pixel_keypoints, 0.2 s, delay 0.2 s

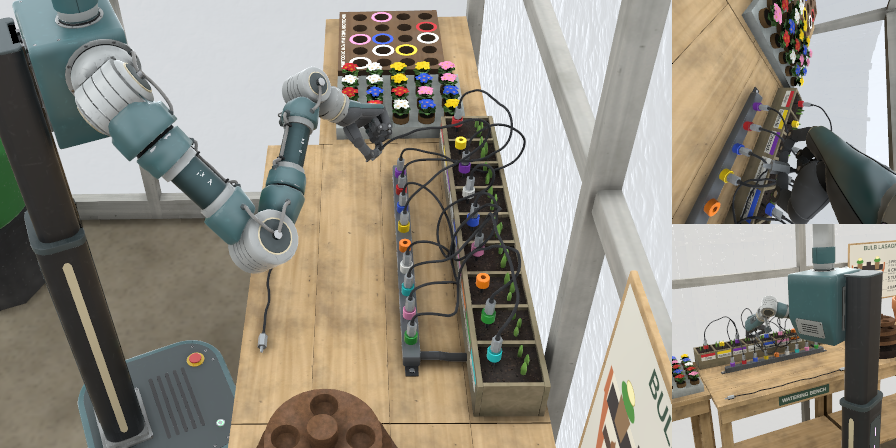R 94 -139 1660, 56 81 15, 48 -47 74, 2, tips 18 34 106, 25 57 107, 7 45 63, -10 43 55, -22 42 50. Base. Camera 1192, -3 -74 -67

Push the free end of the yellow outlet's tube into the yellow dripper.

R546297551582361534586356530t503518489i497483489m500500500r500500501l501500501 B500500500
